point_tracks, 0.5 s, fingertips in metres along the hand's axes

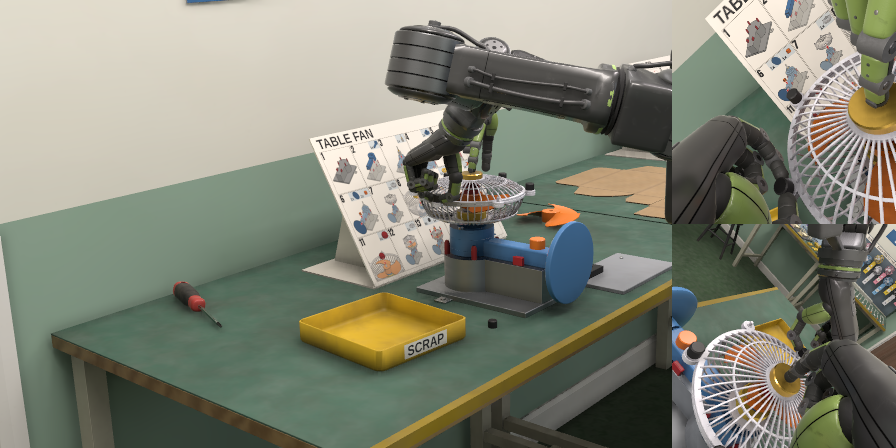R 255 -106 1719, -3 100 9, -40 7 -91, 54, tips 15 -1 125, 15 94 126, 6 43 74, -10 40 66, -22 39 59. L 167 -33 1612, 5 96 26, 73 14 -67, 4, tips 18 -32 107, 19 -59 109, 6 -43 68, -10 -40 61, -21 -39 55. Base. Camera 557, -5 -97 -25
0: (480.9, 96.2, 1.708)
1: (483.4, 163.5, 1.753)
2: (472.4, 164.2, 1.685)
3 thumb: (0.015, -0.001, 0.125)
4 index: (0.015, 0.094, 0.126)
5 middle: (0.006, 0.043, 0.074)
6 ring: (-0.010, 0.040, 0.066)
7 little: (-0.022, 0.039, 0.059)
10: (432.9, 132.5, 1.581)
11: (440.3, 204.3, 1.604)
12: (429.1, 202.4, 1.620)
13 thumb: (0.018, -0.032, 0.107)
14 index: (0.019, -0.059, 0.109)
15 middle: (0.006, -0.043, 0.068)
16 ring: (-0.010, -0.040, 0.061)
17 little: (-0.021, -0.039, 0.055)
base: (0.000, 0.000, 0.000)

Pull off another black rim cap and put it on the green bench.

0: (480.3, 102.3, 1.709)
1: (482.9, 168.8, 1.750)
2: (474.0, 170.8, 1.697)
3 thumb: (0.015, -0.001, 0.124)
4 index: (0.016, 0.081, 0.126)
6 ring: (-0.010, 0.040, 0.065)
7 little: (-0.021, 0.039, 0.060)
10: (432.9, 127.5, 1.580)
11: (439.3, 199.2, 1.604)
12: (429.8, 197.7, 1.618)
13 thumb: (0.020, -0.050, 0.096)
14 index: (0.022, -0.041, 0.097)
15 middle: (0.007, -0.044, 0.064)
16 ring: (-0.010, -0.041, 0.058)
17 little: (-0.021, -0.041, 0.052)
